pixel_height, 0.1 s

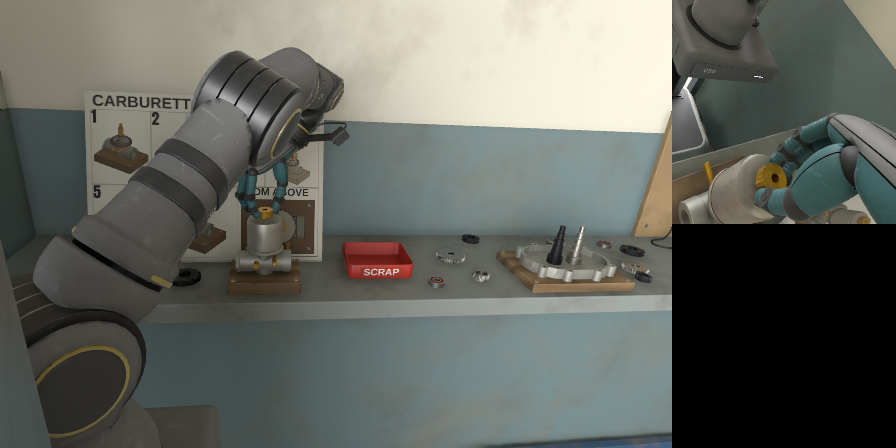R -103 241 667, -1 100 -1, -82 -1 -58, 22, tips 14 21 105, 20 56 105, 5 55 105. Base. Camera 376, 2 36 93, 100 -6 0

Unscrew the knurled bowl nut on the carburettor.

R264206137501542499503t500499500i500502500m500502500 B500500500
